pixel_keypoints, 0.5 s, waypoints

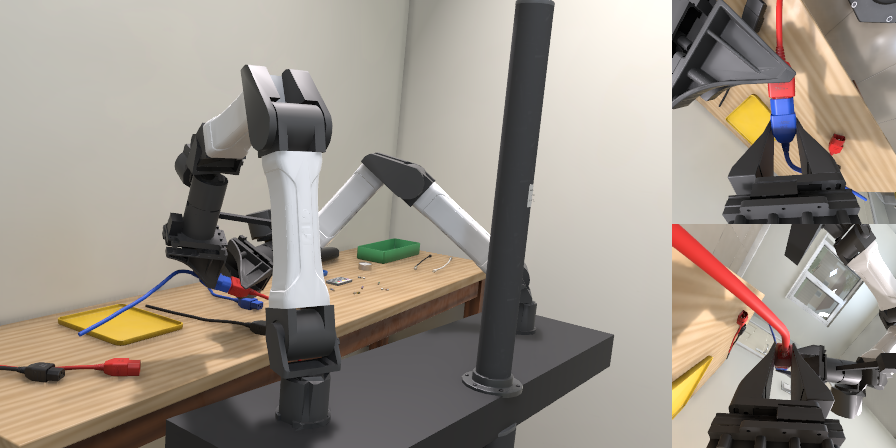R -167 120 1275, -40 17 -90, 49 -79 -37, 21. L -220 95 1248, -30 85 43, 29 51 -81, 30. Camera 439, 7 -99 -15

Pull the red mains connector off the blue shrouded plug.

R438574500401607500409588502 L391491501374587504372568498
